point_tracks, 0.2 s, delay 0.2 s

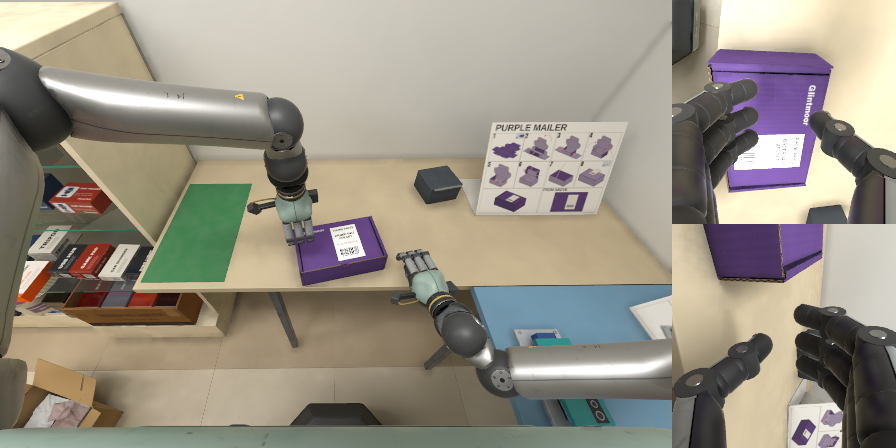R 190 103 698, -20 -43 88, -9 -89 -45, 17, tips 0 -18 145, 23 17 146, 0 17 146, -23 16 146. L -95 8 672, -2 52 85, -22 -84 50, 40, tips 0 30 145, 23 -29 147, 0 -28 146, -23 -28 147. Base. Head 0 50. Camera 693, 0 -64 -77
0: (431.0, 292.6, 0.592)
1: (407.3, 268.0, 0.706)
2: (407.7, 256.4, 0.689)
3: (0.000, -0.018, 0.145)
4: (0.023, 0.017, 0.146)
5: (0.000, 0.017, 0.146)
6: (-0.023, 0.016, 0.146)
10: (292.0, 197.5, 0.570)
11: (295.7, 216.4, 0.687)
12: (299.2, 236.4, 0.657)
13: (0.000, 0.030, 0.145)
14: (0.023, -0.029, 0.147)
15: (0.000, -0.028, 0.146)
16: (-0.023, -0.028, 0.147)
base: (0.000, 0.000, 0.000)
head: (-0.001, 0.872)

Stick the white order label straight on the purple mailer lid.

0: (447.3, 282.6, 0.587)
1: (420.7, 259.5, 0.702)
2: (421.5, 247.4, 0.684)
3: (0.000, -0.019, 0.145)
4: (0.023, 0.017, 0.147)
5: (0.000, 0.017, 0.147)
10: (270.5, 190.6, 0.553)
11: (277.9, 211.3, 0.670)
12: (280.7, 231.6, 0.640)
16: (-0.023, -0.028, 0.146)
